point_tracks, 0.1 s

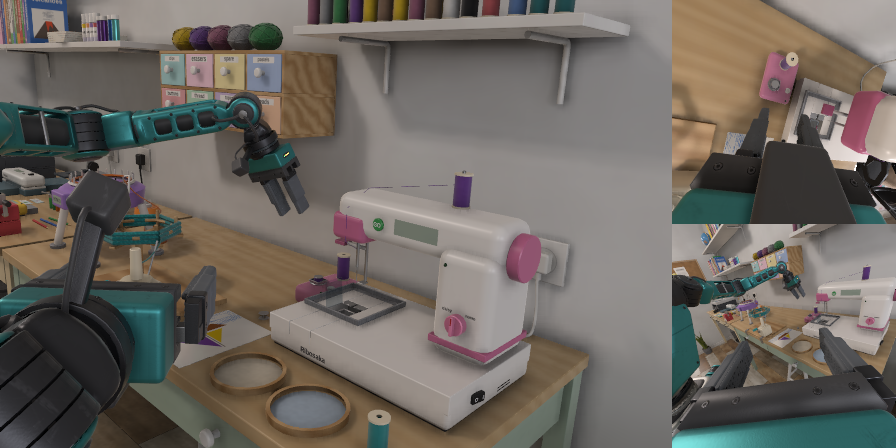R -155 48 451, -5 -18 98, 100 4 6, 94. L -87 -35 1130, 39 84 36, 76 -7 -65, 42. Camera 470, 4 -97 -25
0: (80.5, 341.6, 0.333)
1: (65.2, 280.3, 0.447)
2: (211.9, 285.8, 0.454)
10: (264.7, 151.7, 1.086)
11: (302.5, 204.1, 1.110)
12: (280.4, 207.0, 1.150)

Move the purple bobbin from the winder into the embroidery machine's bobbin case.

0: (80.9, 341.7, 0.333)
1: (65.4, 280.4, 0.448)
2: (212.1, 285.9, 0.455)
10: (271.5, 175.7, 1.101)
11: (308.7, 225.7, 1.134)
12: (288.3, 224.3, 1.178)
